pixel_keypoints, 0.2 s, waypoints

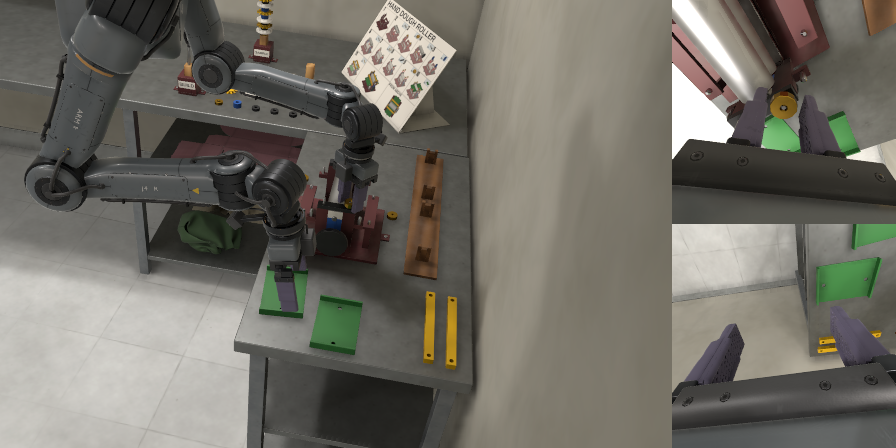R -74 105 1189, 7 79 61, 10 -62 78, 94. L 33 -52 1542, -10 78 62, 66 52 -54, 36. Base. Camera 1084, 10 -77 -62

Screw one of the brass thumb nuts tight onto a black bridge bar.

R449508500 L520399500525470506502460494 B500500500
